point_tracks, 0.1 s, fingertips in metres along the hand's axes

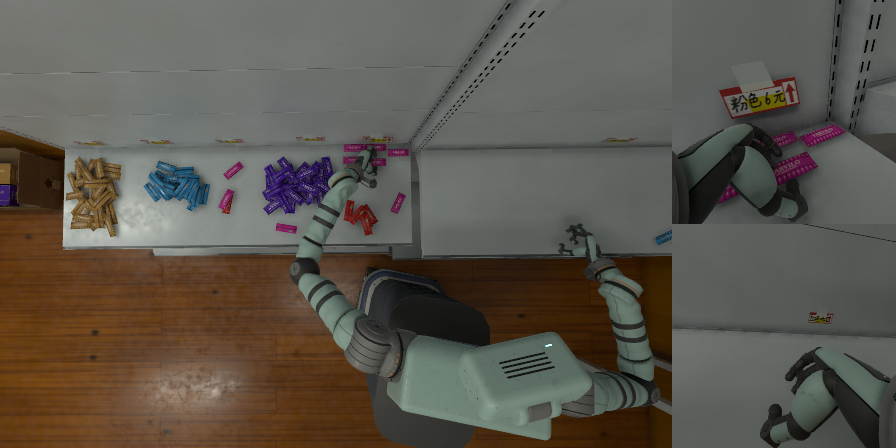R 681 40 1038, -54 -24 81, 45 -89 3, 22, tips 13 15 90, 13 63 92, 5 36 62. L 140 -212 1182, 62 3 78, 1 100 -4, 21, tips 14 -16 90, 14 -64 91, 5 -37 61. Base. Camera 1174, -1 -4 -100
0: (608.1, 248.2, 0.941)
1: (558.2, 242.5, 1.037)
2: (564.1, 230.0, 1.038)
3 thumb: (0.013, 0.015, 0.090)
4 index: (0.013, 0.063, 0.092)
5 middle: (0.005, 0.036, 0.062)
10: (355.6, 154.9, 1.088)
11: (375.8, 167.3, 1.181)
12: (375.7, 155.3, 1.183)
13 thumb: (0.014, -0.016, 0.090)
14 index: (0.014, -0.064, 0.091)
15 middle: (0.005, -0.037, 0.061)
base: (0.000, 0.000, 0.000)

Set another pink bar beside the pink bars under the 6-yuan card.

0: (608.0, 247.9, 0.941)
1: (558.1, 242.3, 1.037)
2: (564.0, 229.8, 1.038)
4 index: (0.013, 0.063, 0.091)
10: (355.8, 155.8, 1.079)
11: (376.2, 168.3, 1.172)
12: (376.0, 156.0, 1.173)
14 index: (0.013, -0.065, 0.091)
15 middle: (0.005, -0.037, 0.062)
